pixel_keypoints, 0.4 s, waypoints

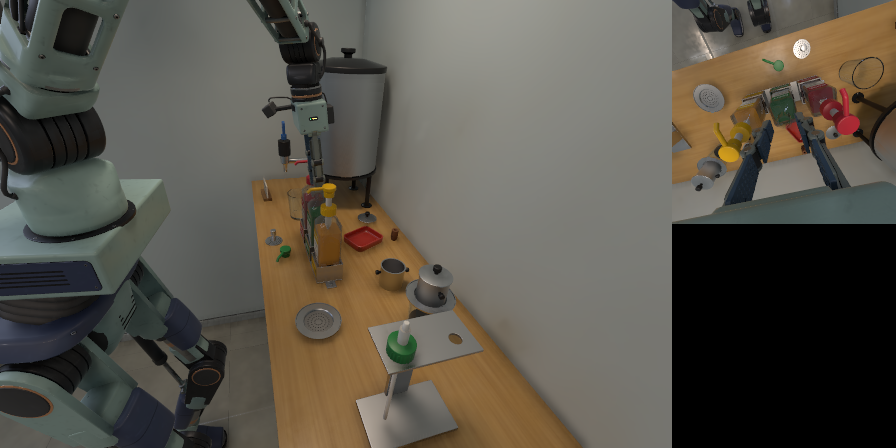R -46 -106 730, 7 84 54, -26 -51 82, 41. Base. Camera 510, 4 -86 -52

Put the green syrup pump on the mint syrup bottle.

R470311388475408386471392404 B500500500
